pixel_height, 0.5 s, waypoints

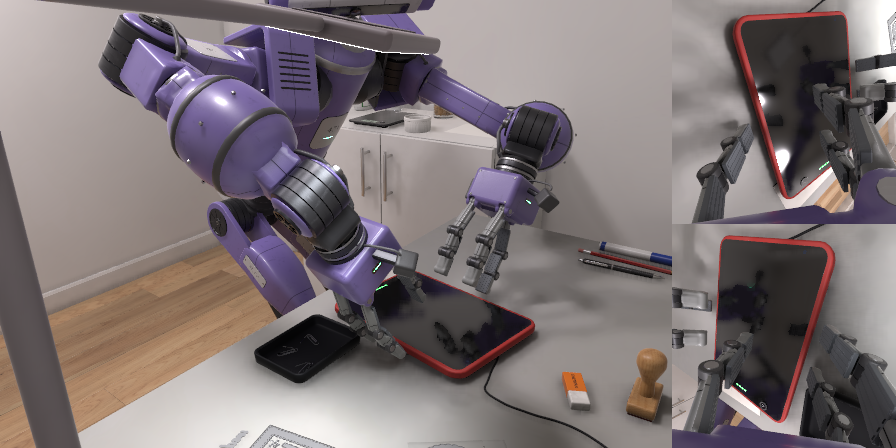R 68 410 696, 43 83 36, -63 56 -54, 72. L 197 411 808, -43 82 -37, -63 -57 -53, 75. Camera 466, -1 36 93, 100 4 0

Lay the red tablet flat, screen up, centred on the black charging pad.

R360280102500500499556 L457237101500501501550
